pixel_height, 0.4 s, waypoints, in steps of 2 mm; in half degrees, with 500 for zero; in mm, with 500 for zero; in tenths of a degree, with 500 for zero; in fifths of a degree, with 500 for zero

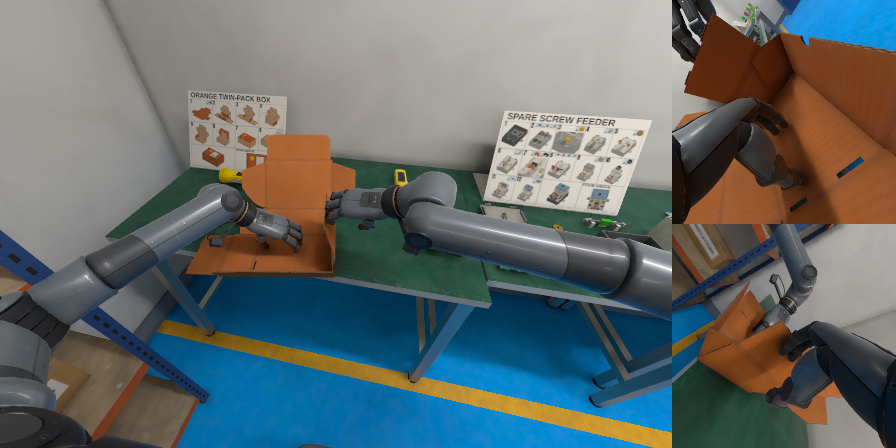R 28 406 445, -19 85 49, -95 -28 12, 57, tips 17 10 124, 27 83 125, 6 84 125, -16 84 121. L -158 533 482, 5 96 26, -100 3 5, 71, tips 16 -3 123, 28 -90 124, 6 -90 124, -16 -90 121. Base. Head 9 43. Camera 1353, 0 68 73, 100 0 0

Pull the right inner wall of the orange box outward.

R330222465499496506501t500500500i500500500m500499500r500500500 L280248405498500501498t501499500i500501500m500501500r500500500 B500500500 E501500
